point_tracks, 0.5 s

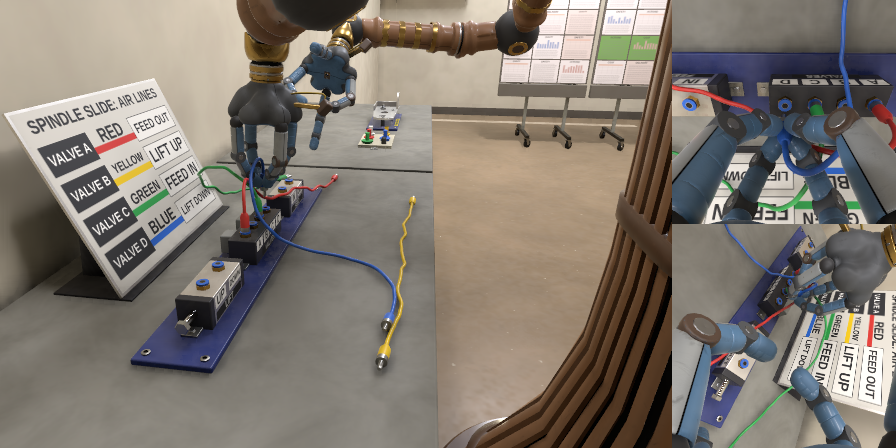R -53 -258 1136, -29 80 -53, -95 -27 12, 27, tips 0 -23 163, 145 0 159, 0 23 163, -146 0 157. L -137 -89 986, -8 92 39, 58 36 -73, 7, tips 0 14 178, 13 -2 178, -3 -13 178, -14 2 178. Base. Camera 414, 0 -93 -38
0: (327.5, 70.8, 1.200)
1: (321.2, 108.3, 1.133)
2: (301.0, 103.1, 1.139)
3: (0.000, -0.023, 0.163)
4: (0.145, 0.000, 0.159)
5: (0.000, 0.023, 0.163)
6: (-0.146, 0.000, 0.157)
10: (264.5, 113.5, 0.940)
11: (266.5, 178.5, 0.976)
12: (259.6, 174.3, 0.996)
13: (0.000, 0.014, 0.178)
14: (0.013, -0.002, 0.178)
15: (-0.003, -0.013, 0.178)
16: (-0.014, 0.002, 0.178)
base: (0.000, 0.000, 0.000)

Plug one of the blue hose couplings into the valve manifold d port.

0: (327.5, 70.8, 1.200)
1: (321.1, 108.3, 1.133)
2: (300.9, 103.1, 1.139)
4: (0.147, 0.000, 0.157)
5: (0.000, 0.024, 0.163)
6: (-0.147, 0.000, 0.157)
10: (264.8, 124.0, 0.949)
11: (265.8, 187.8, 0.985)
12: (260.8, 184.8, 1.000)
13: (0.000, -0.015, 0.156)
14: (-0.030, 0.000, 0.141)
15: (0.000, 0.029, 0.142)
16: (0.030, -0.001, 0.141)
